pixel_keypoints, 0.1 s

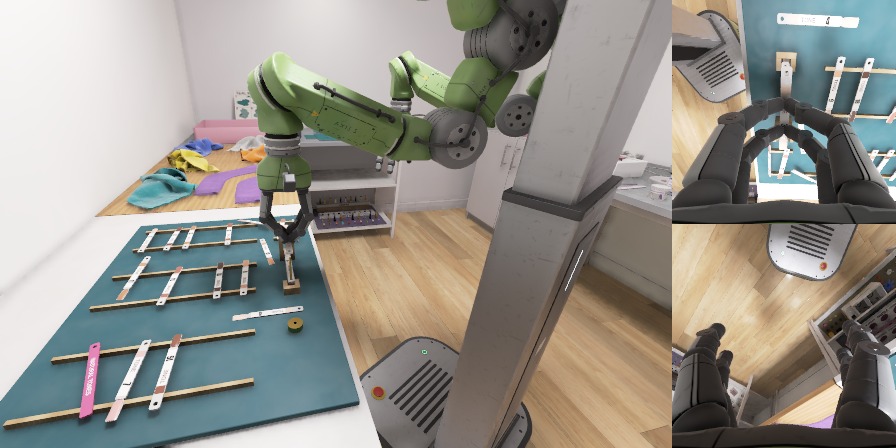R 180 -186 924, -2 90 44, -55 35 -76, 126, tips 18 -74 147, 18 74 147, -18 74 147, -18 -74 147. L -92 15 575, -2 90 44, -97 8 -22, 0, tips 19 6 145, 18 -7 146, -18 -7 146, -18 8 146. Base. Camera 370, 2 -90 -44

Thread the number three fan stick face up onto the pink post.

R562347500 L447423502445514502456513502t500490495i500516492m500516492r500483491 B500500500
